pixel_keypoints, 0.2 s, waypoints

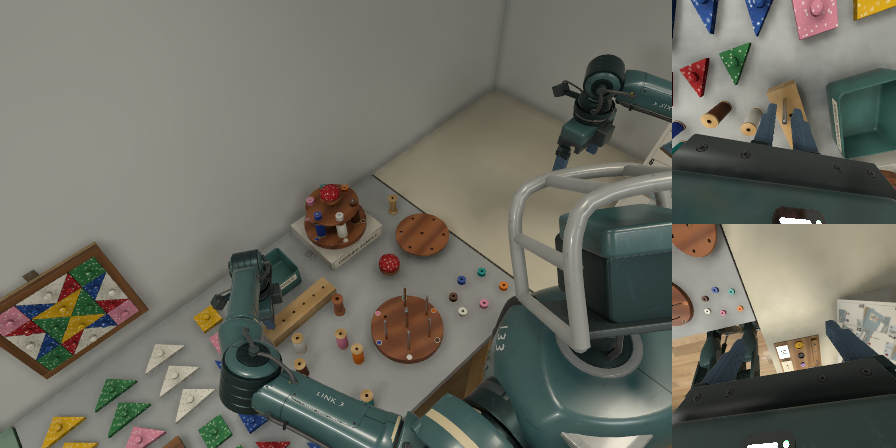R 501 -130 1054, 12 63 77, 77 -55 33, 110. L -153 217 1157, 11 64 76, -16 -75 65, 20. Base. Camera 1089, -12 -63 -77

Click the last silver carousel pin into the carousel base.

R752339500 L421597499433634494433644505 B500500500
